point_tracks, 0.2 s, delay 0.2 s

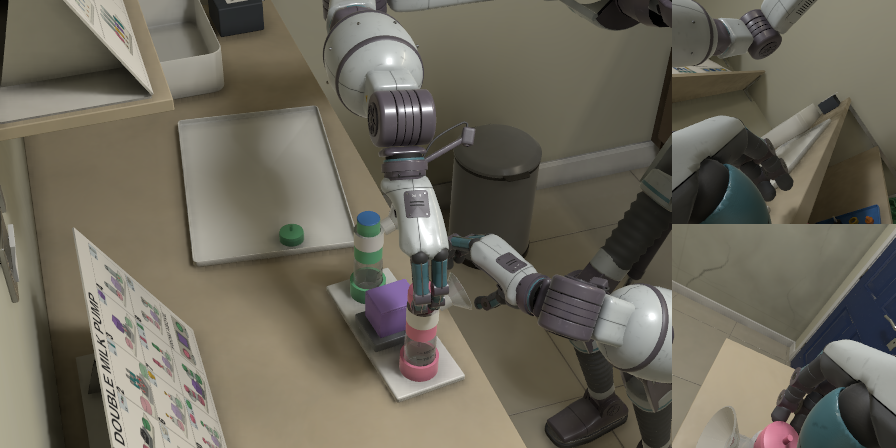R 128 93 1501, 2 78 62, 9 62 -78, 36, tips 21 29 153, 34 85 154, 9 85 155. L 224 94 1726, -35 35 87, 53 84 -12, 62, tips 22 -16 153, 34 -99 155, 9 -99 155. Base. Camera 1213, -1 -77 -64
0: (425.1, 222.3, 1.427)
1: (419.3, 274.1, 1.523)
2: (425.0, 299.3, 1.479)
3: (0.021, 0.029, 0.153)
4: (0.034, 0.085, 0.154)
5: (0.009, 0.085, 0.155)
10: (503.3, 256.3, 1.622)
11: (481.2, 299.6, 1.721)
12: (454.7, 258.3, 1.731)
13: (0.022, -0.016, 0.153)
14: (0.034, -0.099, 0.155)
15: (0.009, -0.099, 0.155)
base: (0.000, 0.000, 0.000)

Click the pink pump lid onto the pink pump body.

0: (425.4, 221.7, 1.429)
1: (420.3, 276.5, 1.519)
2: (424.6, 295.4, 1.487)
3: (0.022, 0.037, 0.151)
4: (0.033, 0.081, 0.154)
5: (0.009, 0.081, 0.154)
10: (503.4, 256.2, 1.623)
11: (481.4, 299.5, 1.722)
12: (454.9, 258.1, 1.732)
15: (0.009, -0.100, 0.155)
